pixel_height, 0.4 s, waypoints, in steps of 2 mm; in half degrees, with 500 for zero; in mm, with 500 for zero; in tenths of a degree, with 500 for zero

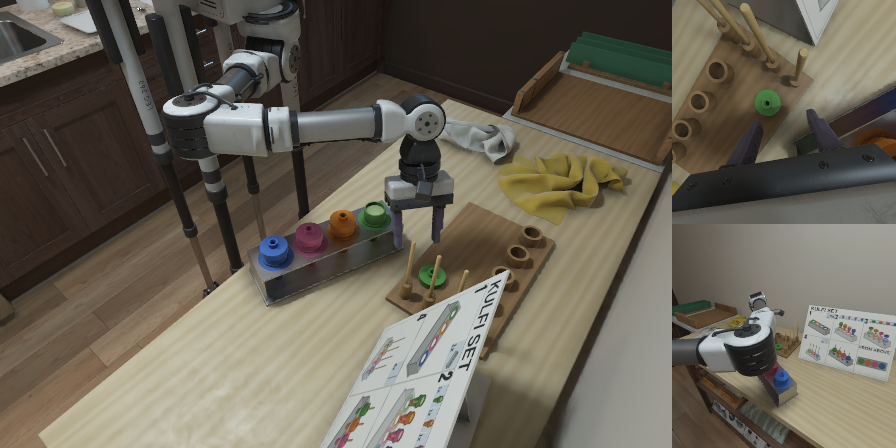R 141 590 541, 5 96 -29, -99 0 -16, 61. Base. Camera 1553, -1 71 70, 100 2 0

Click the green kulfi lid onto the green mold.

R433252467499508500499 B500500500
